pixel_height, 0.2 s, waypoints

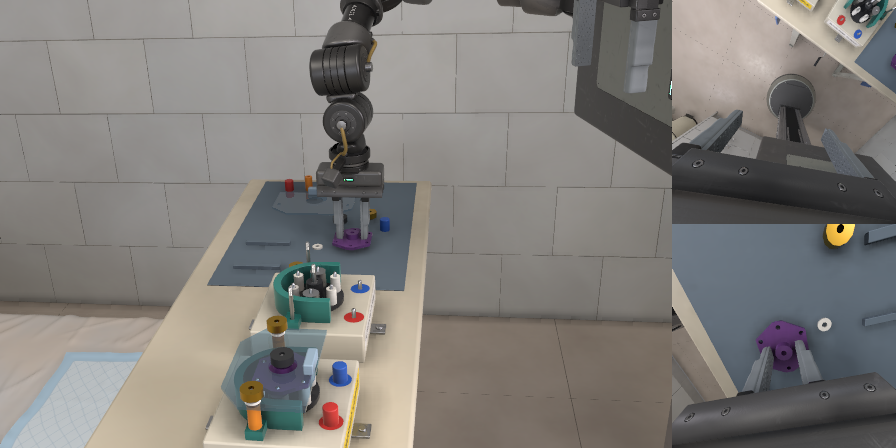R 2 599 1265, 0 100 0, -99 -1 14, 32. L 283 220 854, 0 100 0, -18 0 98, 110. Base. Camera 623, -2 42 91, 100 4 0

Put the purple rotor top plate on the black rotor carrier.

R351230024500500500468 L606066403 B500500500
